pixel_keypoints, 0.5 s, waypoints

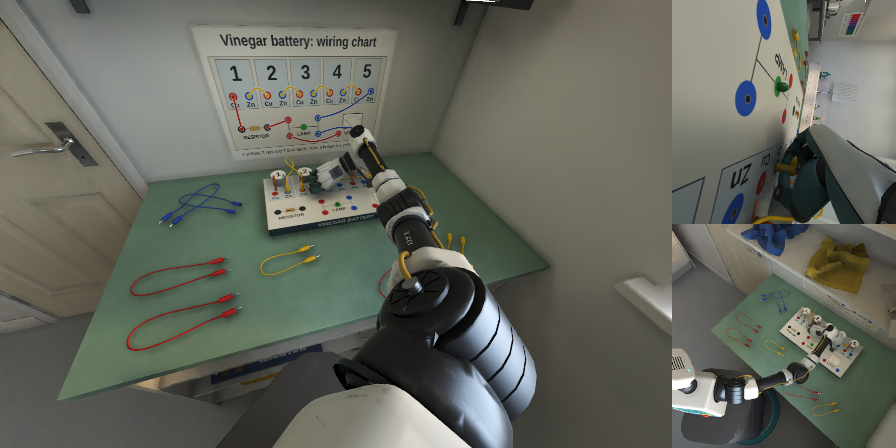R -86 -137 811, -72 10 69, -49 62 -61, 1, tips 15 35 106, 18 57 109, 7 45 63, -10 43 56, -22 42 51. Base. Head -50 45. Camera 1403, 5 -67 -74

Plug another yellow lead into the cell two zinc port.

R501427489479436496474443485t500489501i499511499m500499505r500498503l500498504 B500500500
